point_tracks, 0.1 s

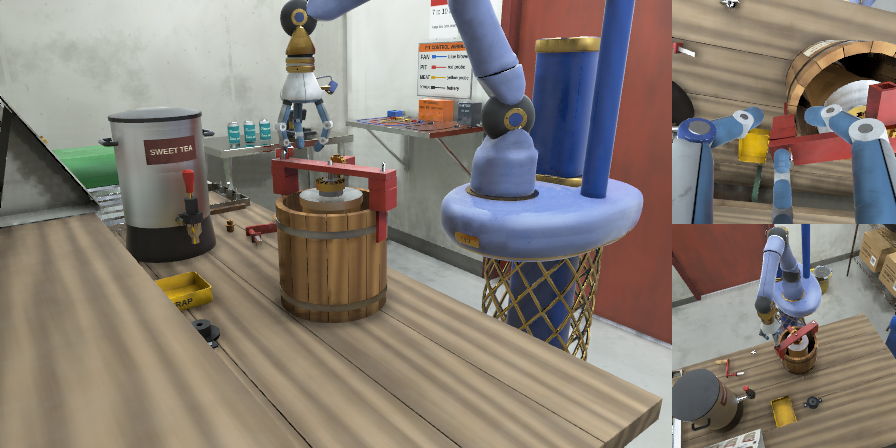R -71 -171 1097, 1 95 30, 26 29 -92, 49, tips 0 -31 147, 27 16 147, -32 16 147. Base. Camera 1266, -2 -95 -31
0: (300.0, 85.6, 1.061)
1: (298.9, 141.2, 1.129)
2: (305.3, 145.8, 1.065)
3: (0.000, -0.031, 0.147)
4: (0.027, 0.016, 0.147)
5: (-0.032, 0.016, 0.147)
base: (0.000, 0.000, 0.000)

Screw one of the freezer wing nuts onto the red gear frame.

0: (300.3, 86.2, 1.037)
1: (299.1, 143.0, 1.104)
2: (306.9, 147.6, 1.044)
4: (0.028, 0.016, 0.146)
5: (-0.026, 0.014, 0.146)
